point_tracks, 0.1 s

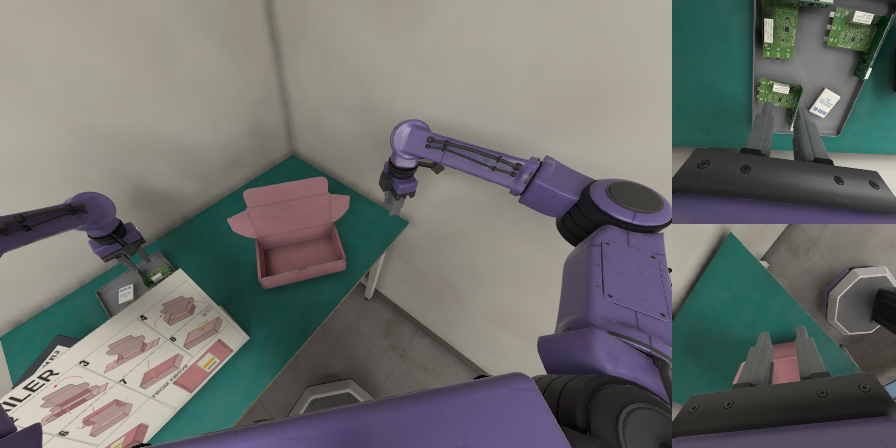R 156 -51 681, 0 62 79, 26 76 -60, 29. L -568 108 700, -7 65 75, -69 52 -51, 26. Base. Head -9 52. Camera 1535, 0 -62 -78
0: (399.9, 171.1, 0.586)
1: (387.4, 198.6, 0.695)
2: (394.4, 211.2, 0.666)
10: (111.9, 235.0, 0.609)
11: (128.9, 265.5, 0.688)
12: (146.5, 256.0, 0.711)
base: (0.000, 0.000, 0.000)
head: (-0.160, 0.902)

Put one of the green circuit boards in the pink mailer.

0: (400.1, 170.9, 0.587)
1: (387.6, 198.7, 0.696)
2: (394.6, 211.2, 0.666)
10: (97.5, 244.6, 0.625)
11: (119.7, 271.7, 0.709)
12: (136.8, 262.4, 0.729)
